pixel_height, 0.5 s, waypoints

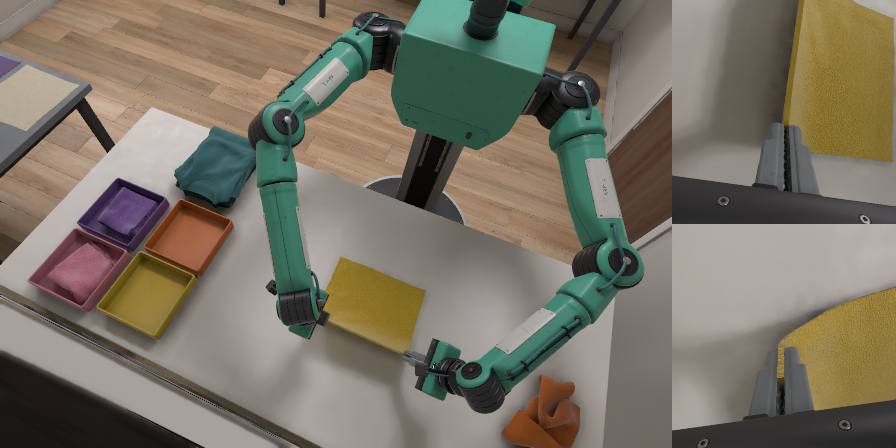R -10 988 304, 16 97 20, 40 -25 88, 3. L 210 957 200, -45 79 42, 39 -25 88, 3. Base. Camera 1049, 3 86 50, 100 -4 0

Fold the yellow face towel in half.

R313320052500500500501 L406361084500500500501 B500500500
